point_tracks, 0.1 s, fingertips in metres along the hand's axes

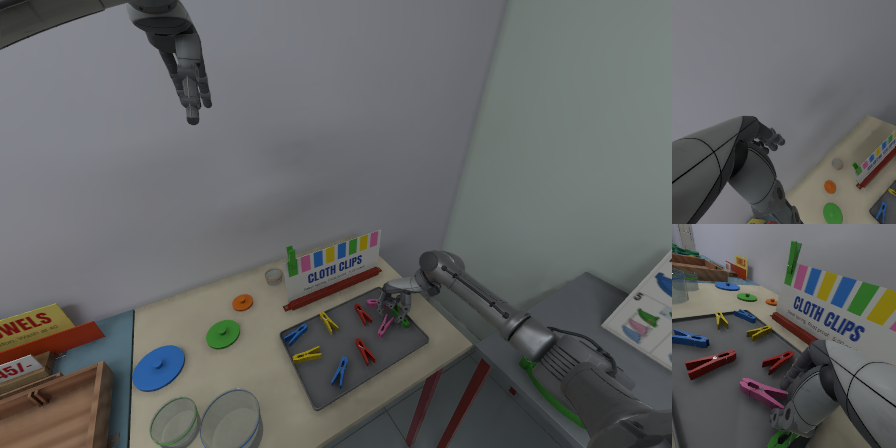R 162 279 857, -18 94 28, -85 -30 44, 17, tips 15 27 134, 16 73 136, 7 47 80, -10 44 71. L -222 -191 462, 0 83 55, 33 52 -79, 104, tips 9 10 133, 25 -112 135, 7 -113 135, -11 -113 131. Base. Camera 737, 0 -83 -56
0: (398.3, 279.9, 0.823)
1: (394.4, 317.7, 0.849)
2: (382.9, 312.3, 0.865)
3 thumb: (0.015, 0.027, 0.134)
4 index: (0.016, 0.073, 0.136)
5 middle: (0.007, 0.047, 0.080)
6 ring: (-0.010, 0.044, 0.071)
10: (176.0, 14.8, 0.395)
11: (196.5, 114.5, 0.413)
12: (200.6, 99.2, 0.510)
13 thumb: (0.009, 0.010, 0.133)
14 index: (0.025, -0.112, 0.135)
15 middle: (0.007, -0.113, 0.135)
16 ring: (-0.011, -0.113, 0.131)
base: (0.000, 0.000, 0.000)

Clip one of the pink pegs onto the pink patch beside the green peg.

0: (397.9, 281.4, 0.826)
1: (391.3, 317.8, 0.855)
2: (385.2, 314.9, 0.864)
3 thumb: (0.017, 0.037, 0.134)
4 index: (0.017, 0.063, 0.136)
5 middle: (0.007, 0.048, 0.080)
10: (175.9, 14.8, 0.395)
11: (196.5, 114.6, 0.413)
12: (200.6, 99.1, 0.510)
